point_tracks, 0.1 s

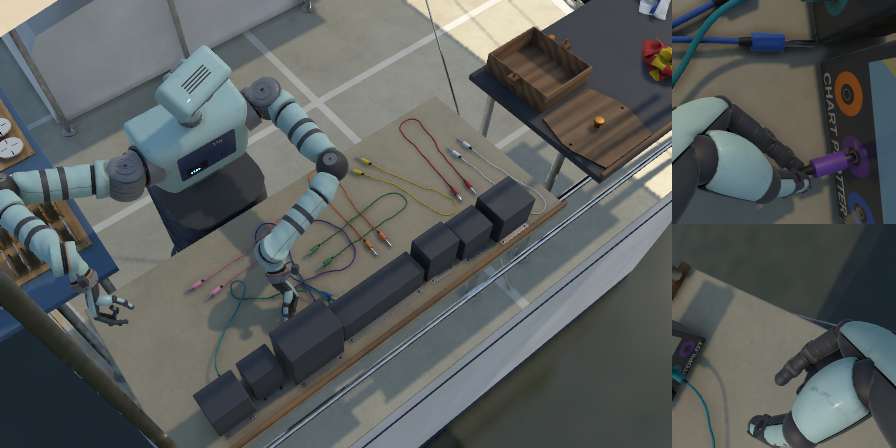R -514 221 1552, 88 29 37, -42 85 31, 18, tips 13 18 105, 13 61 105, 5 37 62. L -132 262 1724, -6 97 -22, -40 -23 -89, 0, tips 14 -33 105, 16 -46 106, 5 -37 56. Base. Camera 1628, -3 -54 -84
0: (75.1, 300.8, 1.507)
1: (128.1, 306.6, 1.546)
2: (123.2, 319.3, 1.558)
3: (0.013, 0.018, 0.105)
4: (0.013, 0.061, 0.105)
5: (0.005, 0.037, 0.062)
10: (290.1, 275.5, 1.751)
11: (284.9, 318.7, 1.715)
12: (288.3, 319.4, 1.733)
13: (0.014, -0.033, 0.105)
14: (0.016, -0.046, 0.106)
15: (0.005, -0.037, 0.056)
base: (0.000, 0.000, 0.000)

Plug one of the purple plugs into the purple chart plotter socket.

0: (75.1, 300.9, 1.507)
1: (128.1, 306.7, 1.546)
2: (123.1, 319.4, 1.558)
4: (0.013, 0.061, 0.106)
10: (292.0, 277.9, 1.746)
11: (286.9, 321.4, 1.710)
12: (290.3, 322.0, 1.728)
13: (0.014, -0.047, 0.100)
14: (0.016, -0.033, 0.101)
15: (0.005, -0.037, 0.054)
